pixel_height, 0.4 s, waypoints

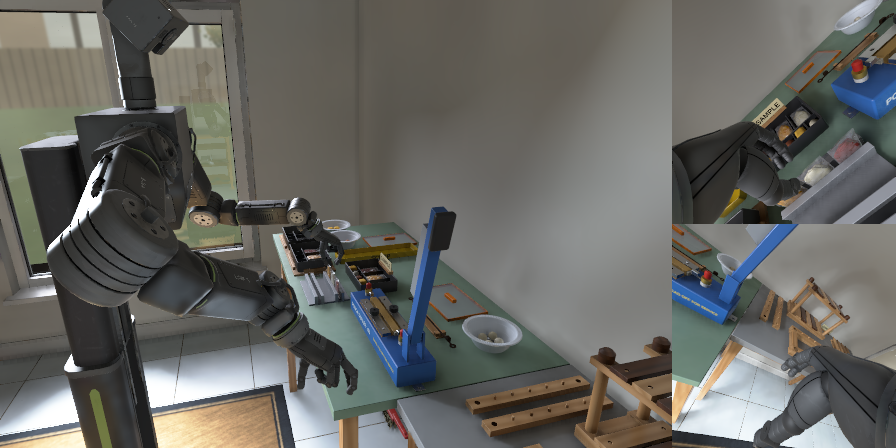R -29 510 626, 0 100 0, 100 0 -10, 74, tips 13 -4 105, 20 83 106, 6 83 105, -9 34 55, -18 33 50. L -25 558 1279, 0 100 0, -97 0 -25, 20, tips 13 -23 104, 20 -56 105, 5 -56 105, -8 -34 55, -18 -33 50. Base. Camera 652, -1 32 95, 100 2 0

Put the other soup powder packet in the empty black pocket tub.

R324384142500500500499t500500500i500500500m500500500r500500499l500500500 L332272062501501500501t500500500i500499500m500500500r500500500l500500500 B500500500
